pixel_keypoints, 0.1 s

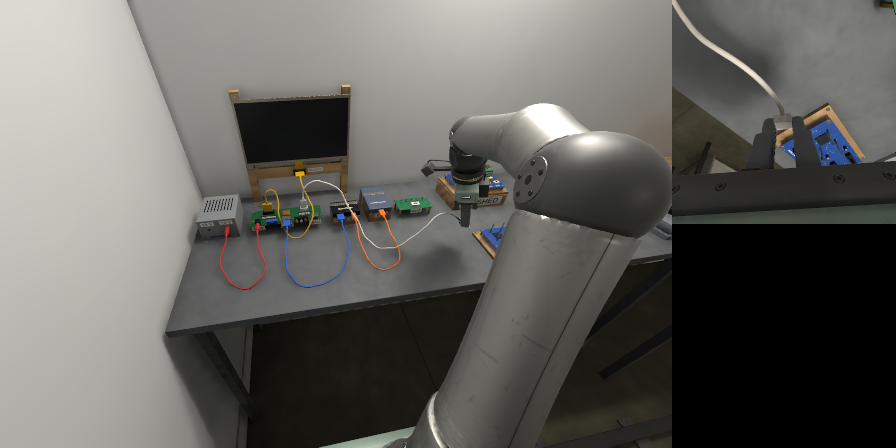R 329 -13 691, 25 76 60, 36 -65 67, 17. Base. Head -10 40. Camera 541, 0 -77 -64

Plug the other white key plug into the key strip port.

R629420517616483536619476518 B500500500
